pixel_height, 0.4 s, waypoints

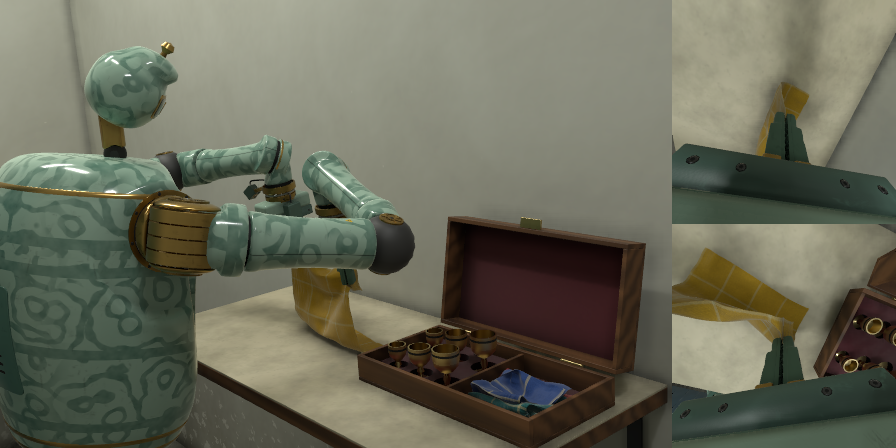R -12 437 1530, 12 99 8, 94 -8 -34, 2. L -126 415 1677, 10 99 7, 79 -12 60, 2. Base. Camera 586, -2 21 98, 100 8 0

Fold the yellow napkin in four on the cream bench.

R339290127503501497498 L284263151498500503498 B500500500
